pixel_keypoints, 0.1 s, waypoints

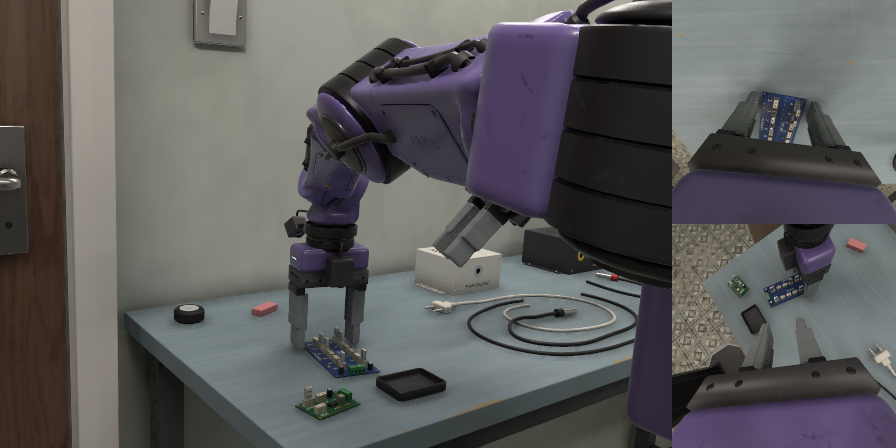R 147 32 851, -66 75 2, -18 -19 97, 34. L -14 148 901, -5 98 18, 92 -3 40, 68. Camera 1125, 5 -98 -18

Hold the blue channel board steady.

R677432500622544500607529500 L493536500518661501458670501
